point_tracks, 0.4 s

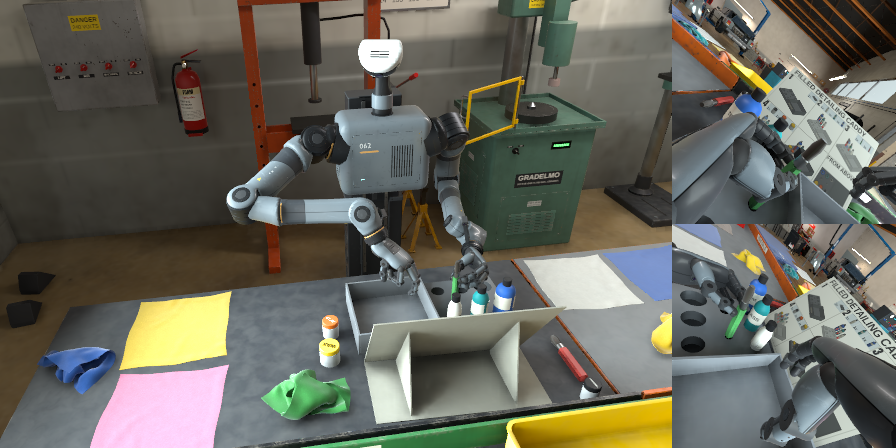R 170 161 1328, 3 87 49, 79 28 -55, 74, tips 16 2 123, 28 92 125, 6 93 125, -13 40 67. L 350 156 1380, -75 49 -44, -63 -36 69, 10, tips 17 -31 124, 24 -57 126, 6 -57 124, -14 -43 56. Base. Camera 1782, -4 -87 -50
0: (398.6, 244.6, 1.270)
1: (382.8, 276.2, 1.354)
2: (412.4, 288.1, 1.303)
3: (0.016, 0.002, 0.123)
4: (0.028, 0.092, 0.125)
5: (0.006, 0.093, 0.125)
6: (-0.013, 0.040, 0.067)
10: (484.8, 256.3, 1.432)
11: (454.3, 275.9, 1.390)
12: (462.8, 280.6, 1.369)
13: (0.017, -0.031, 0.124)
14: (0.024, -0.057, 0.126)
15: (0.006, -0.057, 0.124)
16: (-0.014, -0.043, 0.056)
base: (0.000, 0.000, 0.000)

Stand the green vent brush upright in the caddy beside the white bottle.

0: (398.5, 244.6, 1.270)
1: (382.6, 276.2, 1.355)
2: (412.4, 288.1, 1.303)
3: (0.016, 0.001, 0.123)
4: (0.027, 0.092, 0.125)
10: (484.6, 257.4, 1.433)
11: (455.4, 277.9, 1.388)
12: (461.1, 281.0, 1.374)
13: (0.020, -0.052, 0.116)
14: (0.023, -0.043, 0.120)
15: (0.006, -0.049, 0.120)
16: (-0.013, -0.042, 0.056)
